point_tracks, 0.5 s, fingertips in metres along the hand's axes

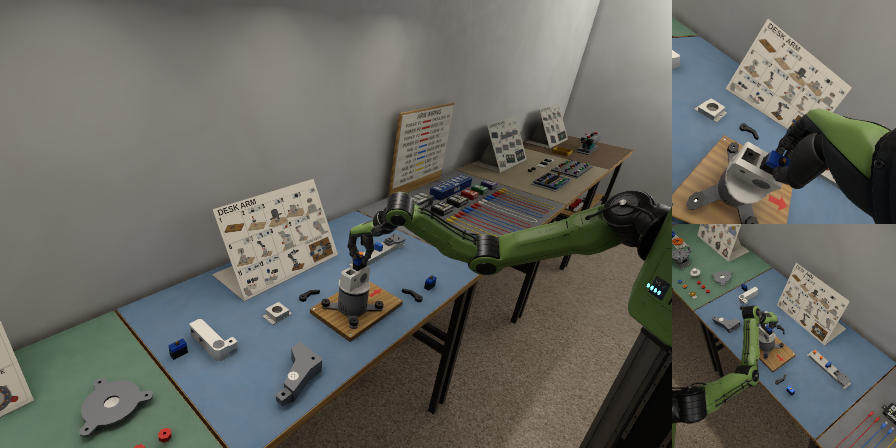R 71 99 1192, -5 88 47, -68 -37 63, 15, tips 15 31 124, 24 60 125, 6 61 125, -10 43 56. Base. Camera 826, 6 -88 -46
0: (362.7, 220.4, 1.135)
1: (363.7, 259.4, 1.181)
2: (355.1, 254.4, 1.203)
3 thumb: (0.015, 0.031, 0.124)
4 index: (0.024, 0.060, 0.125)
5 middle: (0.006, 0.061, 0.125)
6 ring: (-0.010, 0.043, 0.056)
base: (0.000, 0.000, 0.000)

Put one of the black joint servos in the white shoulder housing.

0: (362.4, 224.5, 1.142)
1: (361.7, 262.1, 1.192)
2: (356.6, 259.1, 1.205)
3 thumb: (0.017, 0.050, 0.118)
4 index: (0.022, 0.049, 0.121)
5 middle: (0.006, 0.053, 0.121)
base: (0.000, 0.000, -0.001)
